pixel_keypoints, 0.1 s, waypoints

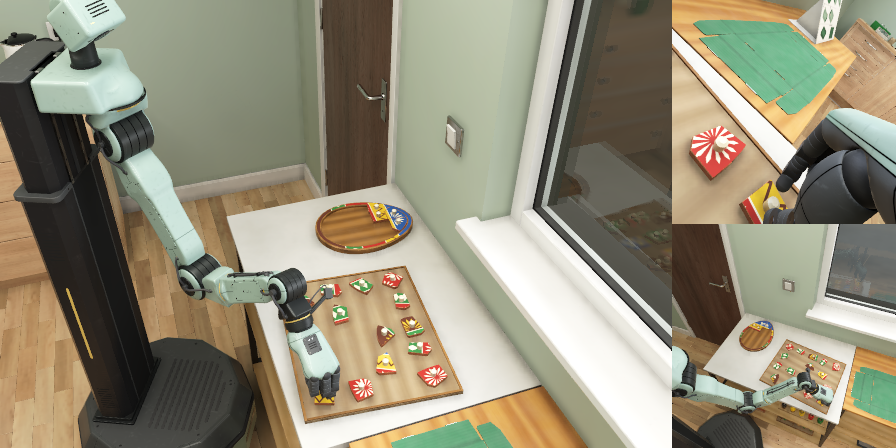R -28 381 1531, 2 80 60, 49 52 -70, 9, tips 19 36 148, 21 77 150, 8 52 90, -13 48 79. Base. Camera 2025, -2 -80 -60

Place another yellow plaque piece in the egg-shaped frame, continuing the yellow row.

R485691502485738500489748503t500500500i500498500m500500500r500500500 B500500501
